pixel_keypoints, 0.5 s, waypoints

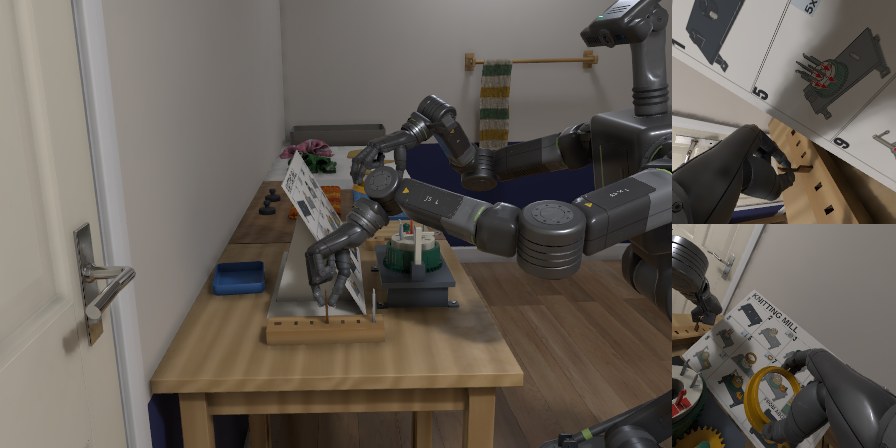R 93 -91 1426, -27 96 6, -89 -23 -39, 78, tips 15 1 124, 24 94 126, 6 95 125, -10 43 56, -22 42 51. L -17 133 1116, -3 99 -16, 100 3 2, 0, tips 15 -38 124, 16 -56 126, 6 -45 63, -10 -43 56, -22 -42 51. Base. Camera 498, -2 -96 -26

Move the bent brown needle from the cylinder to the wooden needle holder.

R554362500555446498524431502t503542494i497477500m501478497r500499500l500500500 L492510500497611500482610500t500507500i499493500m500500507r500502506l500501504
